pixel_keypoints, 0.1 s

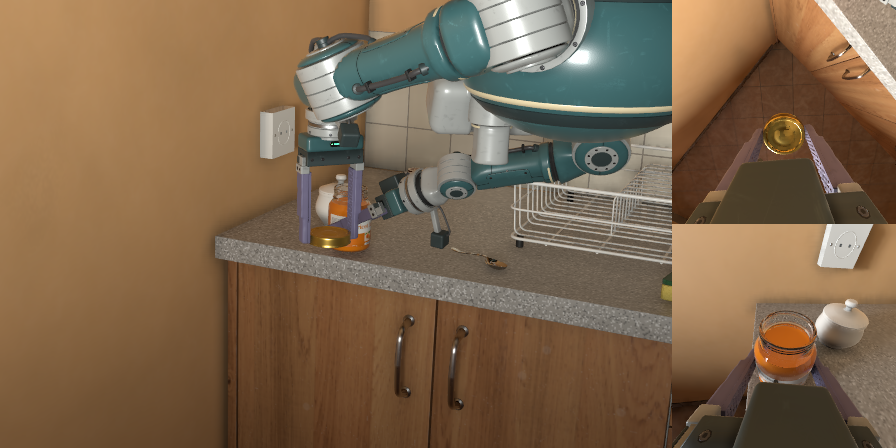R 20 0 1746, -72 32 62, 58 -21 79, 70. L -10 11 1451, -2 96 28, 93 -8 36, 59. Camera 526, 3 -96 -28

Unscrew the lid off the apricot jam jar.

R566466501493511498527492503 L493385501515509498467515503
